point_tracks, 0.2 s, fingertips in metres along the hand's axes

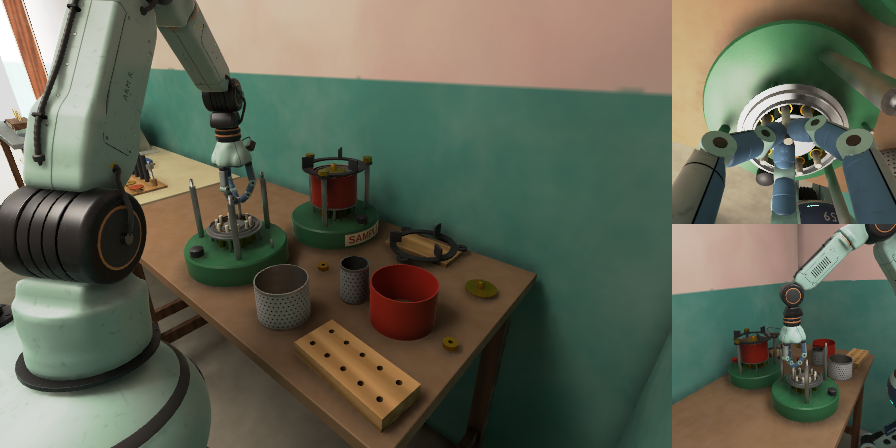R -254 -67 962, 2 90 43, 63 32 -70, 3, tips 0 -7 145, 10 6 146, -8 5 146. Base. Camera 506, -2 -90 -43
0: (229.7, 150.7, 0.911)
1: (234.2, 195.6, 0.970)
2: (238.1, 198.0, 0.954)
3 thumb: (0.000, -0.007, 0.145)
4 index: (0.010, 0.006, 0.146)
5 middle: (-0.008, 0.005, 0.146)
base: (0.000, 0.000, 0.000)

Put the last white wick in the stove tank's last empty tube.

0: (230.0, 156.4, 0.916)
1: (234.7, 200.8, 0.975)
2: (238.3, 203.0, 0.961)
3 thumb: (0.000, 0.005, 0.138)
4 index: (-0.008, -0.003, 0.134)
5 middle: (0.010, -0.003, 0.134)
